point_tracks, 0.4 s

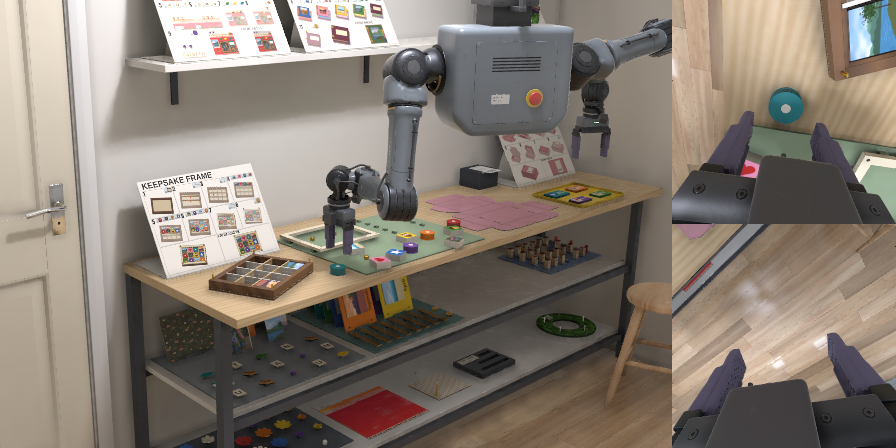R 830 -230 2950, -1 96 28, 96 -7 27, 94. L 8 68 2685, -1 96 28, -67 -21 71, 66. Base. Camera 908, 1 -96 -28
0: (591.9, 116.3, 2.916)
1: (573.1, 153.5, 2.935)
2: (603.9, 151.9, 2.965)
10: (338.1, 207.0, 2.651)
11: (328.2, 242.5, 2.715)
12: (347.5, 249.2, 2.654)
base: (0.000, 0.000, 0.000)

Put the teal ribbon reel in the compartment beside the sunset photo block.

0: (592.0, 116.3, 2.916)
1: (573.1, 153.5, 2.935)
2: (604.0, 151.8, 2.965)
10: (337.2, 219.8, 2.663)
11: (327.3, 254.9, 2.728)
12: (346.5, 261.9, 2.666)
